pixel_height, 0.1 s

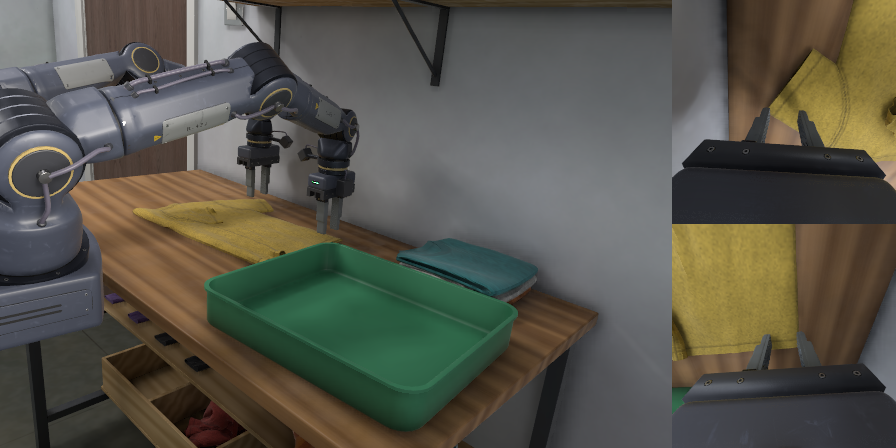R 13 358 1116, 0 100 1, 60 -1 80, 36. L -180 357 1373, 0 100 0, -60 0 -80, 40. Base. Camera 392, 3 30 95, 100 -8 0

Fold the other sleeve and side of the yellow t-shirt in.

R327227031500500500500 L256191031 B500500500
